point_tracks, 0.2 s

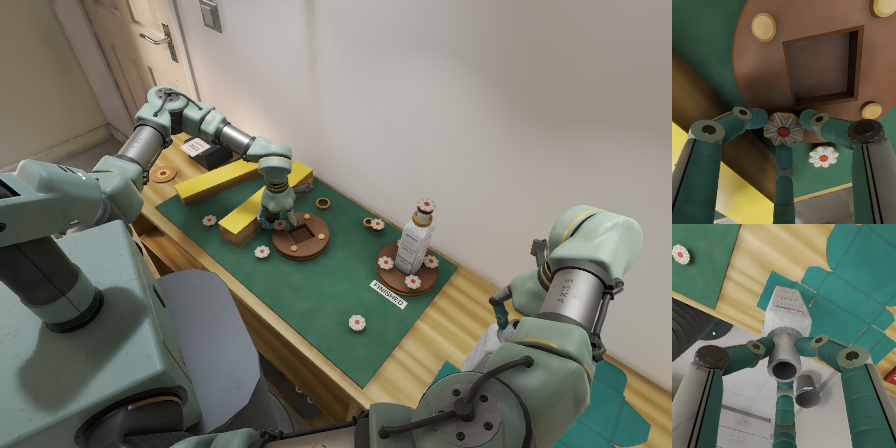R 300 178 632, -4 66 75, 74 53 -42, 23, tips 0 -19 146, 16 11 146, -17 11 146. L -163 -3 1105, -6 64 76, 77 51 -37, 37, tips 0 26 146, 23 -13 147, -24 -14 147. Base. Camera 898, 4 -66 -75
0: (547.7, 292.0, 0.542)
1: (502.4, 321.2, 0.641)
2: (526.5, 337.7, 0.623)
3: (0.000, -0.019, 0.146)
4: (0.016, 0.011, 0.146)
5: (-0.017, 0.011, 0.146)
10: (276.8, 193.1, 1.014)
11: (286.2, 227.1, 1.095)
12: (272.1, 217.0, 1.116)
13: (0.000, 0.026, 0.146)
14: (0.023, -0.013, 0.147)
15: (-0.024, -0.014, 0.147)
base: (0.000, 0.000, 0.000)

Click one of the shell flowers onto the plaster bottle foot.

0: (548.1, 291.5, 0.542)
1: (506.9, 323.6, 0.638)
2: (522.6, 334.4, 0.626)
3: (0.002, 0.001, 0.136)
4: (-0.009, -0.004, 0.130)
5: (0.008, -0.002, 0.131)
10: (276.9, 193.2, 1.014)
11: (284.4, 225.9, 1.098)
12: (274.0, 218.5, 1.113)
13: (0.000, 0.022, 0.145)
14: (0.014, -0.010, 0.144)
15: (-0.016, -0.010, 0.145)
